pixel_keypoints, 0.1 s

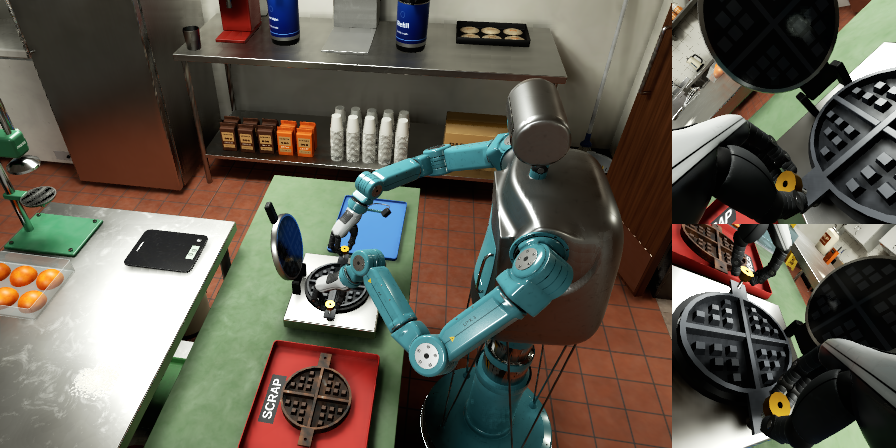R 27 80 1653, 2 77 64, -83 37 -42, 19, tips 15 29 124, 22 64 125, 5 61 125. L -16 226 1477, 2 77 64, 98 10 -15, 19, tips 15 -29 125, 21 -62 125, 3 -62 125. Base. Camera 1221, -2 -77 -64

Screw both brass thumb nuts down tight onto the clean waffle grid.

R507492500510534498504538502t502517495i499488496m500495498 L492573500497619501490617499t501481494i499511496m501509496 B500500500
